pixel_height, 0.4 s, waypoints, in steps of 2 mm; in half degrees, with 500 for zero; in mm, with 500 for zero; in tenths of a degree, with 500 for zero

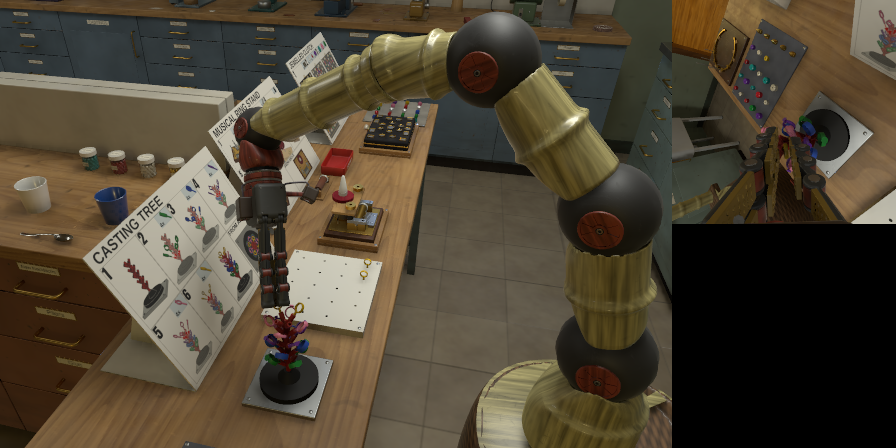R -102 572 658, 10 76 -64, -36 62 69, 12. Base. Camera 1594, 0 55 84, 100 0 0

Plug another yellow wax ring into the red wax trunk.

R271287516501500500500 B501500500
